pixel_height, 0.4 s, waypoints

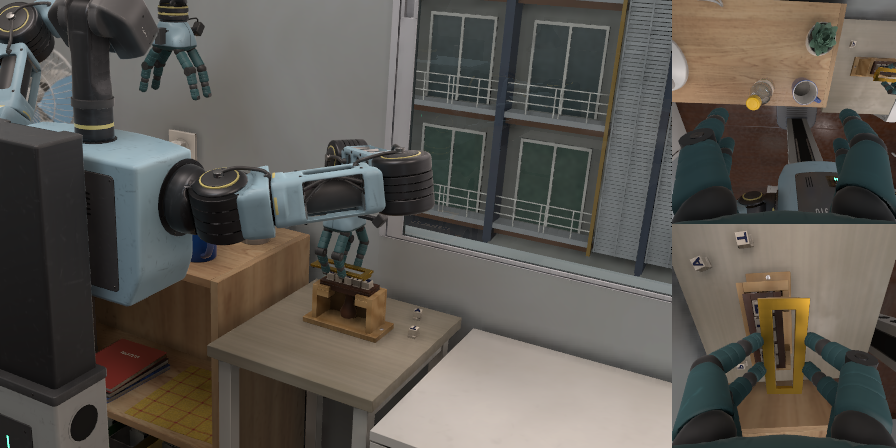R 36 617 1518, -1 100 -1, -54 -1 -84, 39, tips 19 -27 129, 19 28 130, -19 28 130, -19 -27 130. L -313 308 1675, 0 100 0, 88 0 -48, 112, tips 19 66 131, 19 -66 131, -19 -66 131, -19 66 131. Base. Camera 753, 1 33 94, 100 -4 0

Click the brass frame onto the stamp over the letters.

R350268124501496499485t499533485i500451470m500452470r500548470 L174087445500500500500 B500500500
